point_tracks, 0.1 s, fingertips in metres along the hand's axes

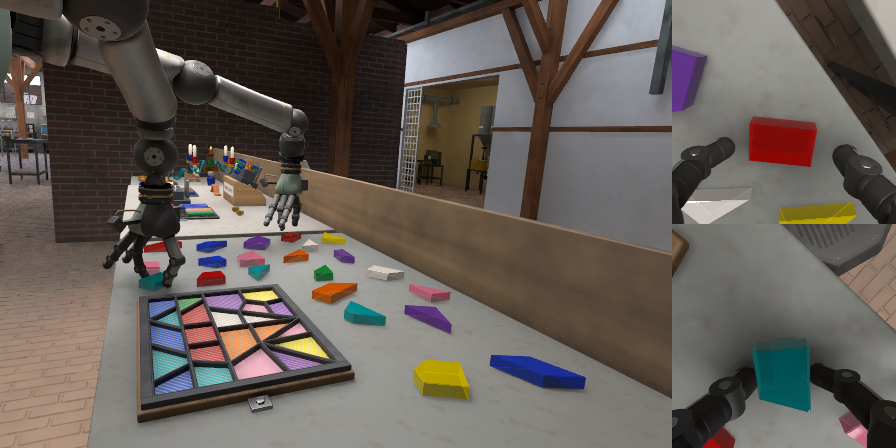R -350 101 836, -9 98 20, -92 -16 36, 35, tips 0 -28 145, 23 101 130, 0 25 146, -23 101 130. L -140 -3 1278, -6 99 14, 31 -12 94, 72, tips 0 45 145, 23 -101 131, 0 -44 147, -23 -101 131. Base. Camera 298, 5 -98 -19
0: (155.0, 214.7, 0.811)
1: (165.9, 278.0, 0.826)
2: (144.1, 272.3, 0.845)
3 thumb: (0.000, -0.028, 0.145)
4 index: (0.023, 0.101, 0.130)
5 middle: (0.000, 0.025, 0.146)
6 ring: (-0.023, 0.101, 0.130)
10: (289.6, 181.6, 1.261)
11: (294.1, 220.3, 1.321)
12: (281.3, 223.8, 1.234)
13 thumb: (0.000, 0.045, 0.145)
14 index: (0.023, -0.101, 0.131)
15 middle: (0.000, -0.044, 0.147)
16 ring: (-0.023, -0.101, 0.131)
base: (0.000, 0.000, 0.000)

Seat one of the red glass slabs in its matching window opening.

0: (155.3, 214.6, 0.812)
1: (162.8, 277.0, 0.829)
2: (147.5, 273.0, 0.843)
3 thumb: (0.000, -0.017, 0.142)
4 index: (0.023, 0.095, 0.136)
5 middle: (0.000, 0.009, 0.141)
6 ring: (-0.023, 0.095, 0.136)
10: (289.6, 181.5, 1.261)
11: (294.1, 220.3, 1.321)
12: (281.2, 223.8, 1.234)
13 thumb: (0.000, 0.046, 0.145)
14 index: (0.023, -0.103, 0.129)
15 middle: (0.000, -0.044, 0.146)
16 ring: (-0.023, -0.103, 0.129)
